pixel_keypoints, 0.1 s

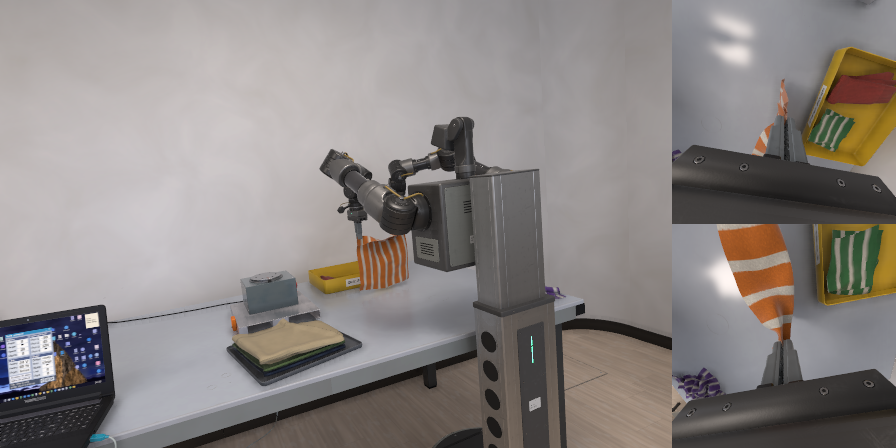R 307 23 1843, 11 99 11, -39 -6 92, 2. L 104 56 1760, 11 99 12, -38 -7 92, 3. Base. Camera 545, -11 -99 -12

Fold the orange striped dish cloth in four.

R562468500565506503563505497 L520478501521516504524517497 B500500499
